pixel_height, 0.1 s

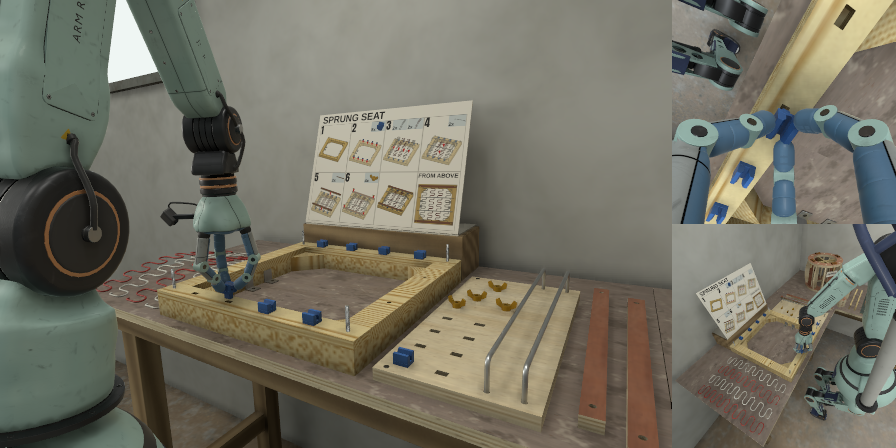R -194 216 682, 0 100 0, 56 0 83, 19, tips 0 -16 145, 16 9 145, -16 9 145. Base. Camera 283, -1 18 98, 100 4 0

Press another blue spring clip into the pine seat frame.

R227281066501501500485t500511494i483493491m517492491 B500500500
